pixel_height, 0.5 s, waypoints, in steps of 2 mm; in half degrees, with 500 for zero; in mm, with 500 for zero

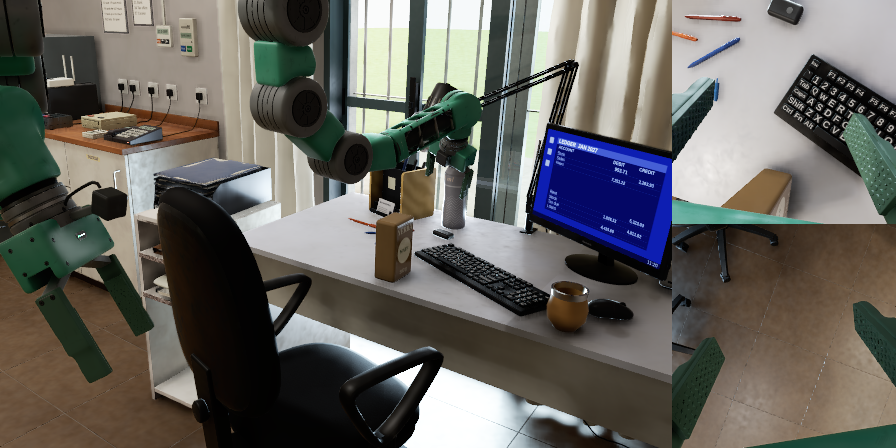R -218 320 557, 46 88 -13, -6 -12 -99, 104. L 294 417 1569, 1 86 52, 70 36 -62, 104. Camera 1332, 0 32 95, 100 -1 0

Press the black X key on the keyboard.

done
